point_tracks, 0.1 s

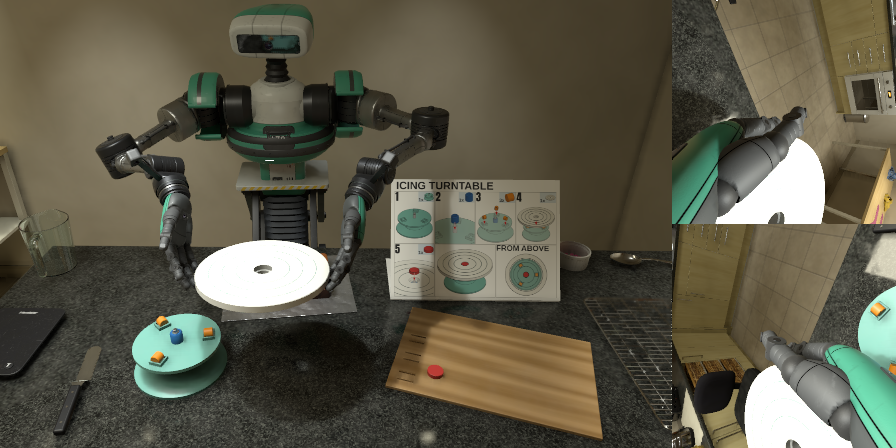R -237 31 938, 83 29 -47, -41 90 -17, 26, tips 69 87 87, 31 123 116, 5 134 119, -20 126 114, -44 106 98. L -41 33 939, -86 27 -43, -38 -90 20, 27, tips 68 -87 86, 31 -125 114, 6 -134 119, -20 -126 114, -45 -107 98. Base. Camera 787, 0 -88 -48
0: (159.4, 221.0, 0.994)
1: (209.9, 228.8, 0.942)
2: (198.5, 251.6, 0.934)
3: (0.069, 0.087, 0.087)
4: (0.031, 0.123, 0.116)
5: (0.005, 0.134, 0.119)
6: (-0.020, 0.126, 0.114)
7: (-0.044, 0.106, 0.098)
10: (367.6, 223.4, 0.991)
11: (307.7, 229.4, 0.944)
12: (317.4, 253.2, 0.935)
13: (0.068, -0.087, 0.086)
14: (0.031, -0.125, 0.114)
15: (0.006, -0.134, 0.119)
16: (-0.020, -0.126, 0.114)
17: (-0.045, -0.107, 0.098)
base: (0.000, 0.000, 0.000)

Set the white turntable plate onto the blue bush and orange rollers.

0: (160.2, 220.7, 0.994)
1: (210.7, 228.5, 0.942)
2: (199.2, 251.4, 0.934)
3: (0.068, 0.087, 0.087)
4: (0.032, 0.125, 0.113)
6: (-0.021, 0.126, 0.114)
7: (-0.043, 0.104, 0.099)
10: (368.1, 223.4, 0.991)
11: (308.2, 229.2, 0.944)
12: (318.0, 253.0, 0.935)
14: (0.032, -0.128, 0.110)
15: (0.006, -0.135, 0.119)
16: (-0.019, -0.123, 0.115)
base: (0.000, -0.007, 0.000)
